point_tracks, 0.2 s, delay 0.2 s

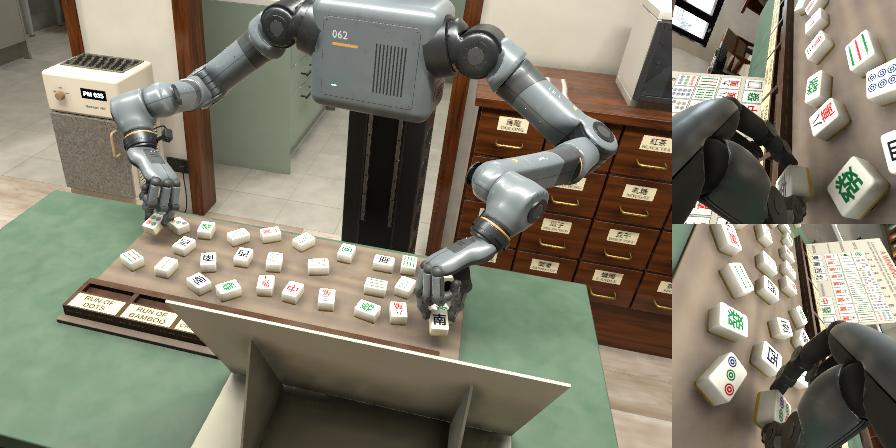R -357 -14 1144, -20 96 19, 77 28 -58, 12, tips 16 25 123, 25 64 125, 6 44 68, -13 40 60. L 170 145 940, -9 98 18, 97 4 24, 11, tips 16 -27 123, 25 -65 125, 6 -44 68, -13 -40 60. Base. Camera 675, 5 -84 -53
0: (164.3, 156.7, 1.121)
1: (151.0, 213.8, 1.153)
2: (160.5, 218.2, 1.134)
3: (0.016, 0.025, 0.123)
4: (0.025, 0.064, 0.125)
5: (0.006, 0.044, 0.068)
6: (-0.013, 0.040, 0.060)
10: (447.8, 239.9, 0.919)
11: (447.6, 311.5, 0.944)
12: (429.8, 311.4, 0.936)
13: (0.016, -0.027, 0.123)
14: (0.025, -0.065, 0.125)
15: (0.006, -0.044, 0.068)
16: (-0.013, -0.040, 0.060)
base: (0.000, 0.000, 0.000)

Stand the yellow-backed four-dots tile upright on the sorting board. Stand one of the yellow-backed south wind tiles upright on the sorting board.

0: (152.1, 159.8, 1.088)
1: (152.7, 214.9, 1.147)
2: (157.5, 218.6, 1.134)
3: (0.018, 0.039, 0.120)
4: (0.024, 0.052, 0.121)
5: (0.006, 0.045, 0.064)
6: (-0.013, 0.041, 0.058)
10: (448.5, 247.1, 0.888)
11: (443.0, 310.7, 0.943)
12: (432.2, 312.4, 0.937)
13: (0.019, -0.039, 0.120)
14: (0.024, -0.053, 0.121)
15: (0.006, -0.044, 0.064)
16: (-0.013, -0.041, 0.058)
